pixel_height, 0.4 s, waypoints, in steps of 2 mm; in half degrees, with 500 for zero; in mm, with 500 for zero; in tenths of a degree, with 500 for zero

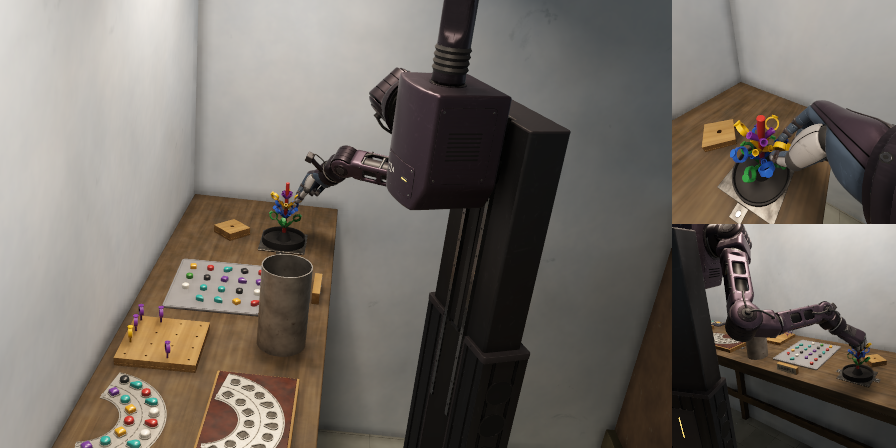R -26 754 1847, -53 84 -5, -7 1 100, 6, tips 12 26 105, 13 53 105, 5 37 62, -8 34 55, -18 33 49. Base. Camera 1740, 4 41 91, 100 -10 0

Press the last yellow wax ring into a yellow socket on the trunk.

R304186511502494500499t500500500i500499500m500500500r500499501l501500500 B500500500
